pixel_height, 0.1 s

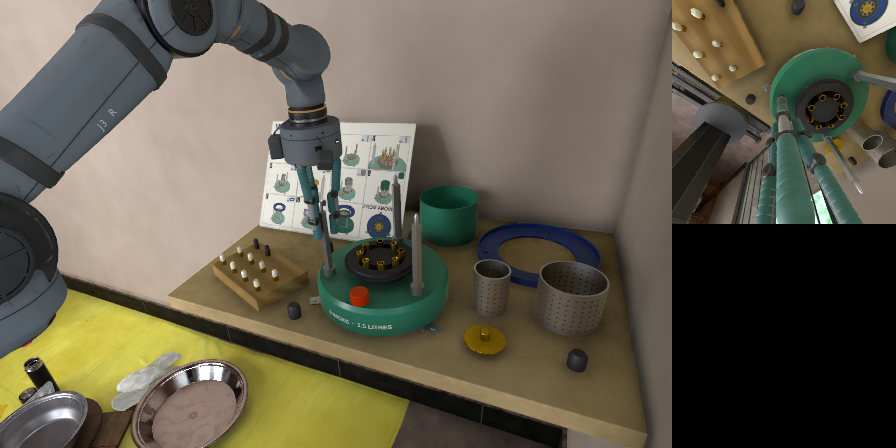R -61 353 665, 0 100 0, 52 0 85, 24. Base. Camera 523, -5 46 88, 99 11 0

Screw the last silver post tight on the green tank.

R322226170500489500484 B500500500
